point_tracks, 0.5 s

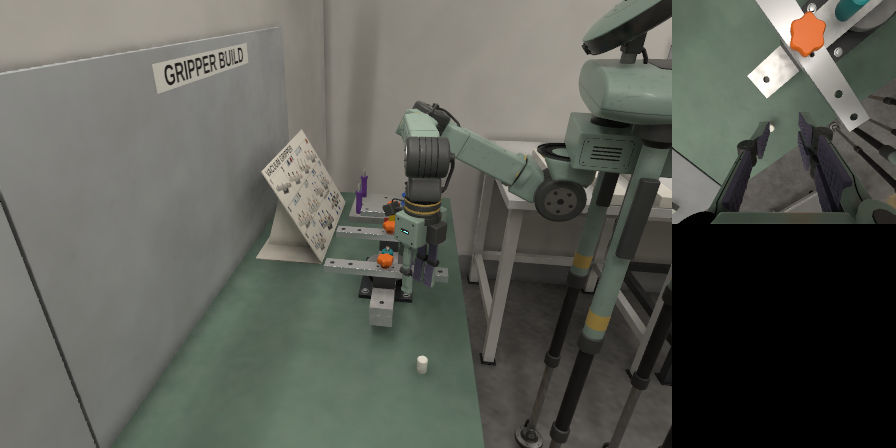R 153 107 839, 1 89 46, 76 -31 57, 36. Base. Camera 644, -1 -89 -45
0: (419.6, 223.2, 0.784)
1: (405.0, 284.2, 0.823)
2: (424.2, 273.1, 0.855)
base: (0.000, 0.000, 0.000)

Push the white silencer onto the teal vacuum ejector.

0: (429.8, 283.0, 0.766)
1: (414.6, 343.1, 0.803)
2: (433.2, 329.2, 0.837)
